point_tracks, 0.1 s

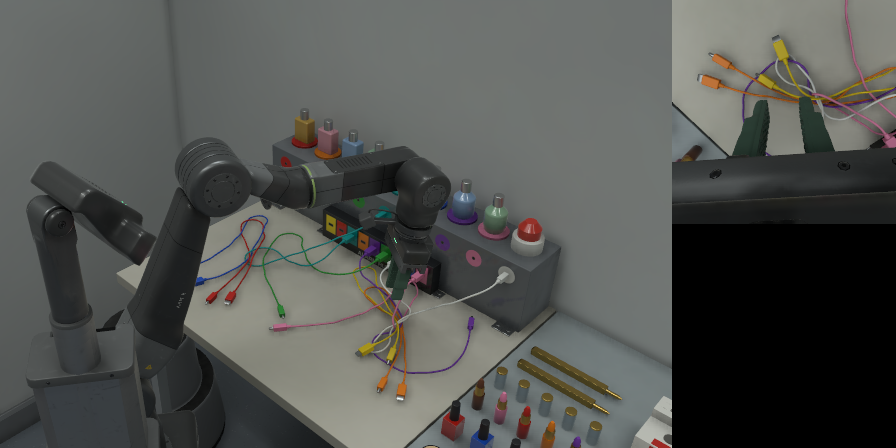R 111 120 1471, -19 84 52, -21 -55 81, 27. Base. Camera 1068, 2 -83 -55
0: (408.9, 234.0, 1.409)
1: (397.3, 294.2, 1.452)
2: (390.5, 279.1, 1.490)
base: (0.000, 0.000, 0.000)

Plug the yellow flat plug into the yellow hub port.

0: (408.6, 241.4, 1.417)
1: (394.1, 302.3, 1.455)
2: (387.1, 284.1, 1.500)
